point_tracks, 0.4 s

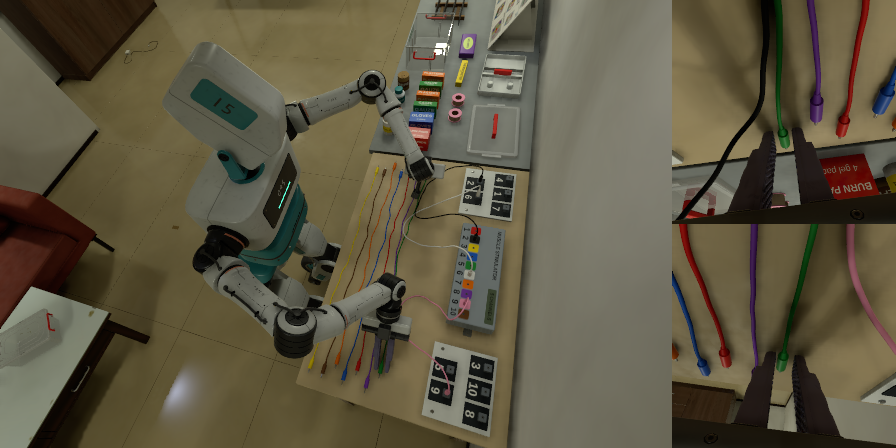R 132 405 1046, -5 93 35, 95 16 -28, 20. L 347 -206 1368, 32 -16 93, -94 -17 30, 20. Base. Camera 1129, -17 -51 -85
0: (385.1, 329.6, 1.003)
1: (374.3, 362.6, 1.051)
2: (387.9, 366.3, 1.040)
10: (424.6, 168.4, 1.256)
11: (422.3, 167.2, 1.374)
12: (433.0, 168.6, 1.362)
base: (0.000, 0.000, 0.000)

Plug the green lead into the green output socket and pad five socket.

0: (385.0, 330.0, 1.004)
1: (377.6, 363.6, 1.050)
2: (384.6, 365.5, 1.045)
10: (424.6, 168.7, 1.257)
11: (424.9, 167.8, 1.372)
12: (430.3, 168.5, 1.366)
